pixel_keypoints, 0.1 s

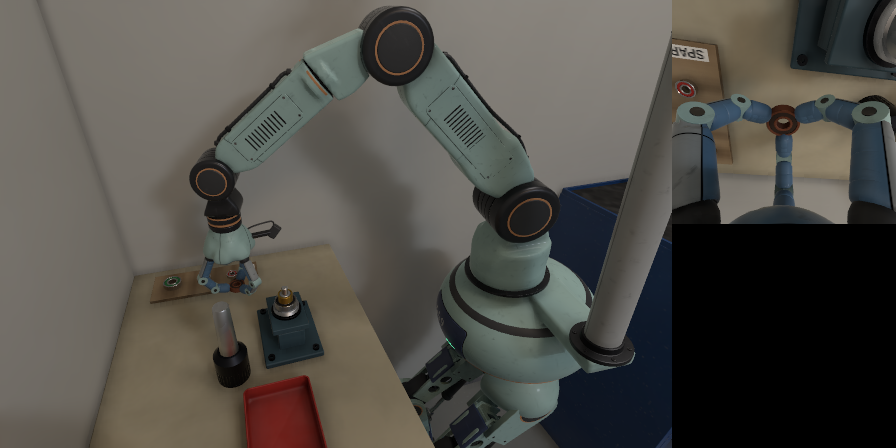R -201 131 754, 1 86 50, -11 50 -86, 26, tips 0 -22 132, 18 10 132, -18 11 132. Base. Camera 570, 0 -86 -51

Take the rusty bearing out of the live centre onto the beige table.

R385540540398602527389616548t500504498i492496495m507496496
